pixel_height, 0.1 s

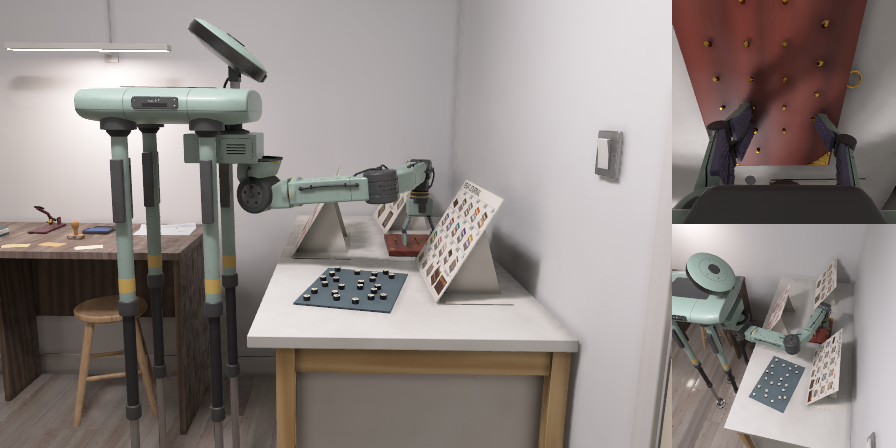R 287 426 1940, 1 100 0, 100 -1 -2, 79. Base. Camera 462, 0 19 98, 100 -1 0

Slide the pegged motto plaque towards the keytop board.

R406242033500499501491 B500500500
